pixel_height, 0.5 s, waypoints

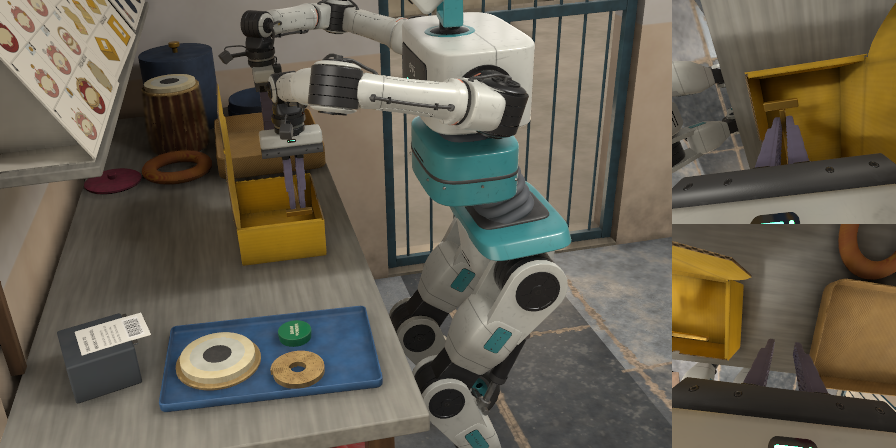R -206 642 1771, 1 100 1, -15 -1 99, 34. L -131 712 1492, 1 100 -1, -99 1 -15, 9. Base. Camera 803, -3 46 89, 100 6 0

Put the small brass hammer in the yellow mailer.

R268128162 L298230019501500501491 B500500500
